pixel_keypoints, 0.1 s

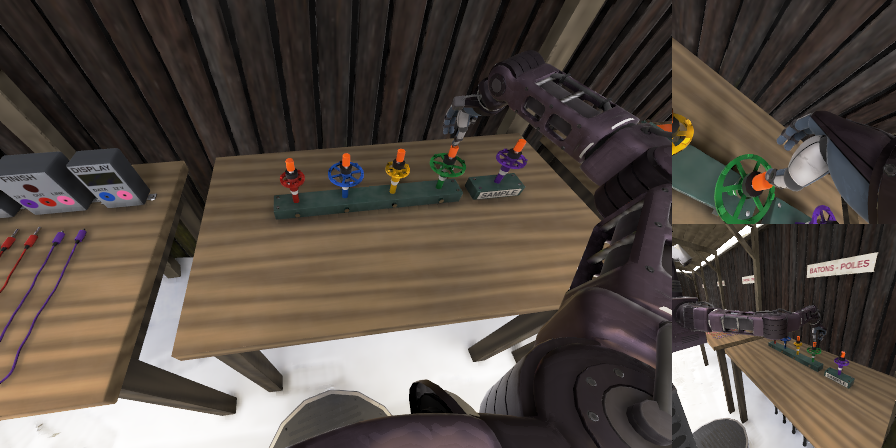R 278 -210 645, 0 61 79, -6 -79 61, 35, tips 13 18 105, 20 65 106, 5 65 105, -9 34 55, -19 33 50. Base. Camera 560, 0 -62 -79

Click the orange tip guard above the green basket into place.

R637287486623379477611351499t501482499i500505500m500505500r500500500l501500499 B500500500
